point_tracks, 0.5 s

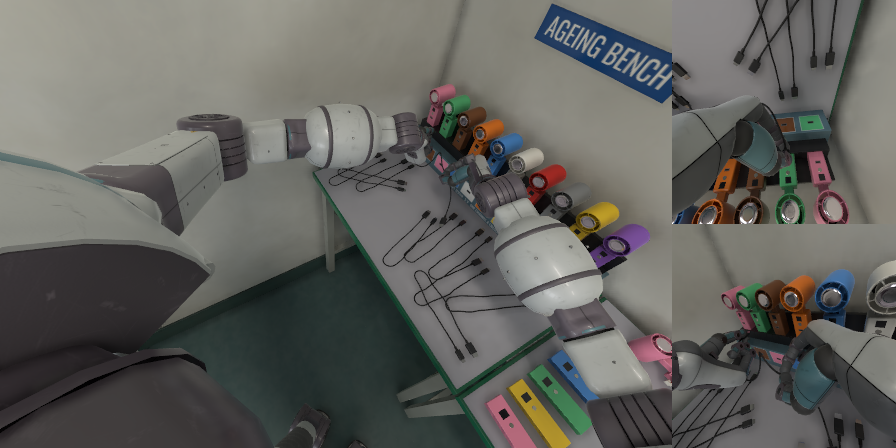R 331 -151 876, -48 -3 88, 74 -56 38, 0, tips 25 47 133, 30 62 135, 9 56 79. L 299 -287 935, 61 -61 51, -12 -71 -70, 0, tips 21 -48 153, 25 -69 155, 9 -55 79. Base. Camera 743, 0 -57 -82
0: (481.6, 167.2, 0.770)
1: (442.9, 174.4, 0.872)
2: (446.8, 171.1, 0.879)
3: (0.025, 0.047, 0.133)
4: (0.030, 0.062, 0.135)
5: (0.009, 0.056, 0.079)
10: (410.3, 151.9, 0.874)
11: (428.4, 131.0, 0.928)
12: (427.8, 136.7, 0.942)
13: (0.021, -0.048, 0.153)
14: (0.025, -0.069, 0.155)
15: (0.009, -0.055, 0.079)
base: (0.000, 0.000, 0.000)

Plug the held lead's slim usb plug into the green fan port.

0: (481.3, 167.2, 0.770)
1: (442.6, 174.3, 0.872)
2: (446.7, 171.0, 0.880)
3: (0.025, 0.057, 0.129)
4: (0.030, 0.053, 0.129)
5: (0.009, 0.055, 0.079)
10: (416.7, 150.1, 0.881)
11: (434.3, 129.5, 0.935)
12: (433.6, 135.2, 0.949)
13: (0.023, -0.064, 0.147)
14: (0.027, -0.053, 0.149)
